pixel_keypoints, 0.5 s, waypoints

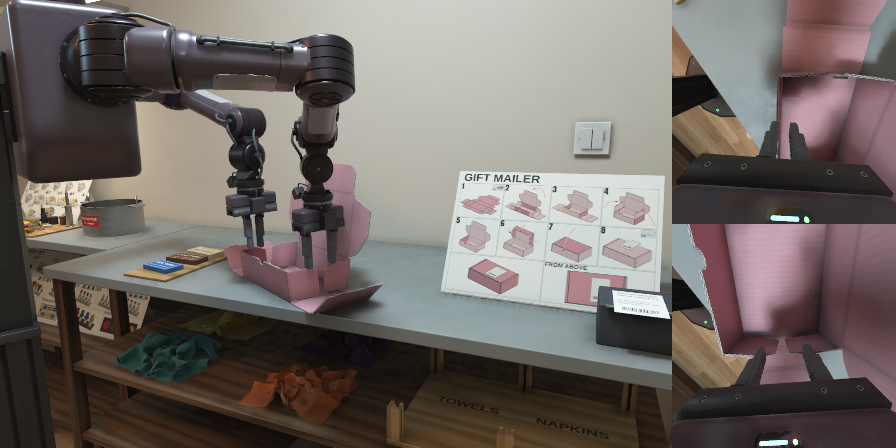R -35 82 1124, 4 98 20, 79 -15 60, 53. L -194 45 1209, 6 98 19, 84 -15 52, 15. Base. Camera 378, -2 -98 -19

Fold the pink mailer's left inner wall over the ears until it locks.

R482482504469566500497556504 L389444600415503577397512596 B500500500
